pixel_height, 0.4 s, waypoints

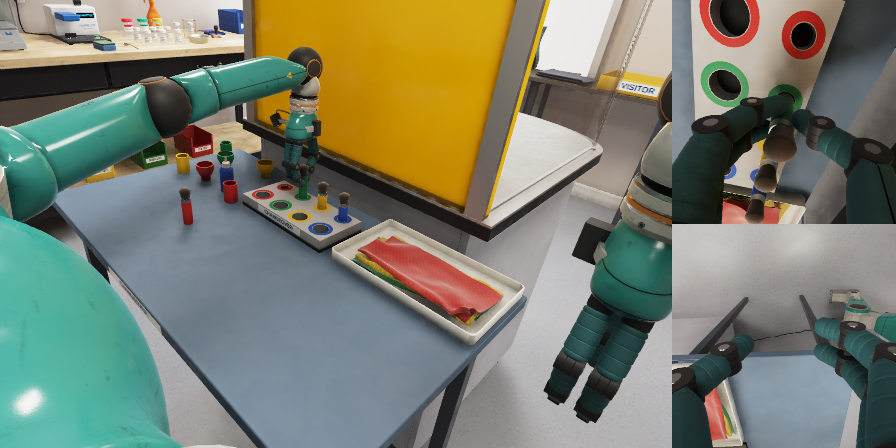R 236 280 251, 0 100 0, -70 -1 -72, 49, tips 0 -34 145, 12 33 147, -12 33 147. L -49 394 875, 1 100 -6, 55 4 83, 9, tips 0 15 145, 12 -6 147, -12 -16 147. Base. Camera 470, 3 50 86, 100 -7 0

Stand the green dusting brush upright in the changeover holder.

R587373191500500499501t500500500i500500500m500501500 L301181064500500499491t500495498i500501500m500505498 B500500500
